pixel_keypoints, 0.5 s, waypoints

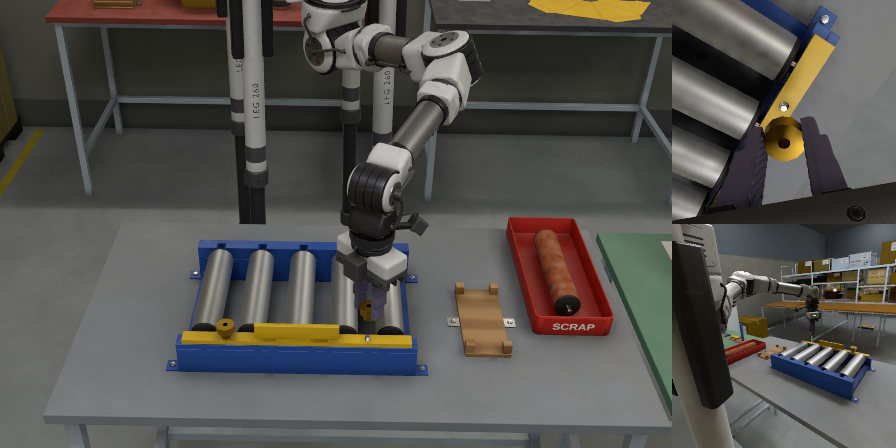R 53 133 1318, -1 83 56, 68 41 -61, 27. Base. Camera 989, 1 -83 -56

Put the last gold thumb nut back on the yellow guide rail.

R534552512528636506537644519 B500500500
